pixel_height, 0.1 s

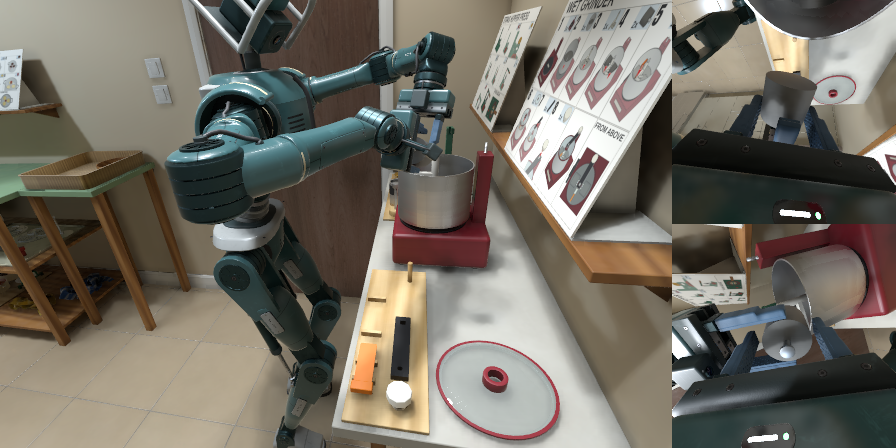R 162 220 757, 51 42 75, -24 91 -35, 74. L 160 216 757, -25 90 -35, 82 1 -57, 57. Base. Camera 551, -3 45 89, 100 7 0

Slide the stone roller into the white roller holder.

R415149333500500500500 L415147337500500500490 B500500500
